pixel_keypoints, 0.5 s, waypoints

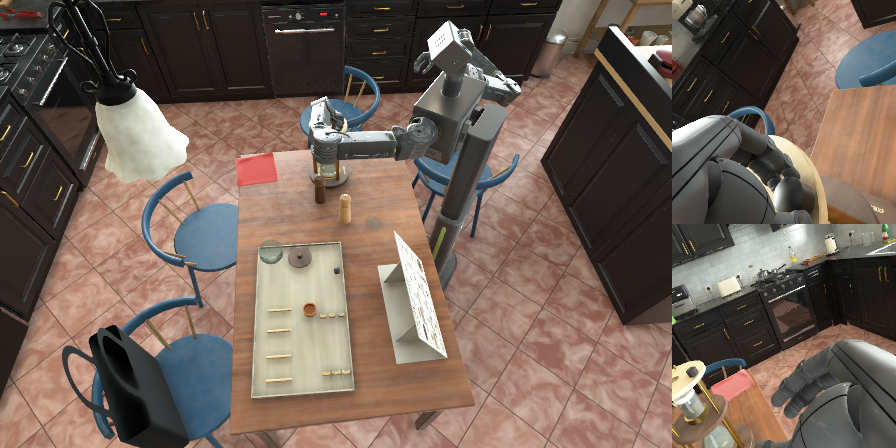R 381 -697 1810, -53 85 2, -79 -50 36, 27, tips 13 20 105, 18 59 106, 3 59 106, -11 60 102, -23 61 92. L 4 -403 1726, -1 59 81, -52 68 -51, 18, tips 13 -24 104, 20 -56 105, 5 -54 105, -8 -35 48, -18 -34 43. Base. Camera 1516, 0 -58 -81

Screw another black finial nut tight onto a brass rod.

R597236500588273499577265502t500499500i501499500r500499500l500500500 L500325500498359506503359495t500494499i499506499m500504499r499499499l500500501 B500500500
